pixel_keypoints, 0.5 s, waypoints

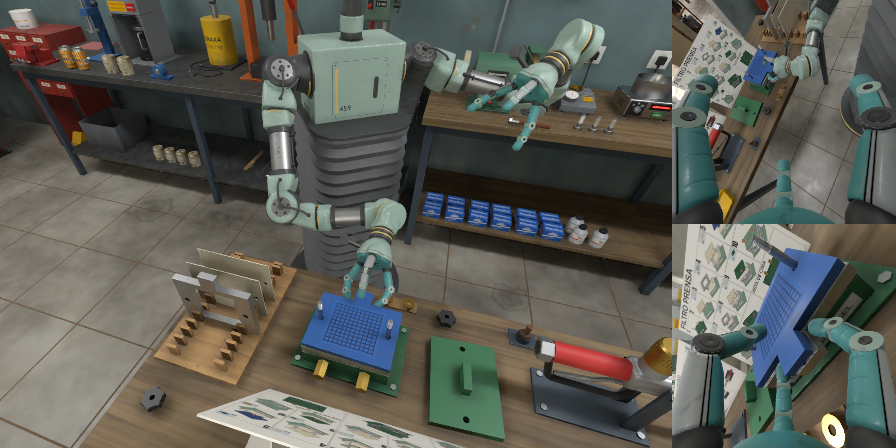R 63 171 807, -32 83 -46, 14 52 84, 55, tips 0 -30 146, 34 18 146, -33 18 146. L 379 -242 802, -70 71 11, -48 -58 66, 142, tips 0 82 147, 71 -41 147, -71 -41 147. Base. Camera 747, 0 -75 -66

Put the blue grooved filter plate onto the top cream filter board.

R542526536528581545531596532t500500500i491497501m506497501 L700286499 B500500500
